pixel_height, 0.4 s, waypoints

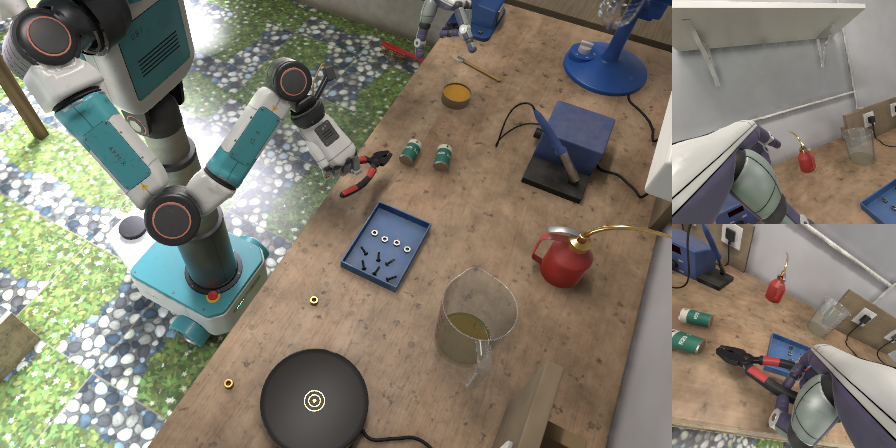R 15 814 711, 7 99 14, 68 6 -73, 0, tips 18 36 104, 19 60 105, 7 32 69, -8 29 64, -17 31 56. L 214 633 853, 4 77 -63, -74 45 50, 64, tips 15 10 122, 16 -103 119, 7 -36 87, -8 -32 79, -18 -32 71. Camera 905, 1 82 58, 100 -1 0

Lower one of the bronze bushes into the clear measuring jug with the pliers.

R335161121492512521501t501517489i504482487m500500500r500499498l500500501 L445049272500500500499t501500500i500501500m500500500r500500499l500500499
